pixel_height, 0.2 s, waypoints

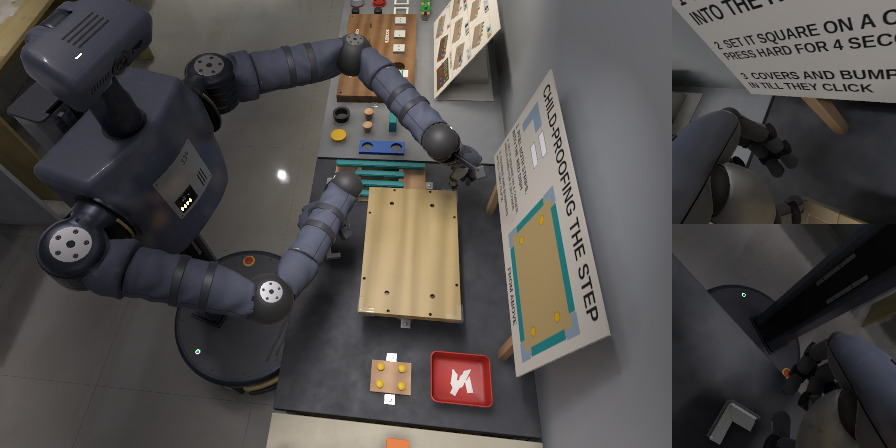R -109 975 565, 13 99 7, -99 14 -10, 7, tips 18 31 106, 18 63 108, 6 43 74, -10 40 66, -21 39 60. L 250 890 663, -5 100 -7, -78 -8 -62, 24, tips 14 -29 123, 24 -68 125, 6 -68 125, -10 -40 66, -21 -39 59. Base. Camera 1035, -6 85 53, 100 7 0

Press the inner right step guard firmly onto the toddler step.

R320238059500501500501t500500500i500500500m500500500r500500500l500500500 L457189116503499502512t505512503i501499500m500500500r500500500l500500501 B500500500
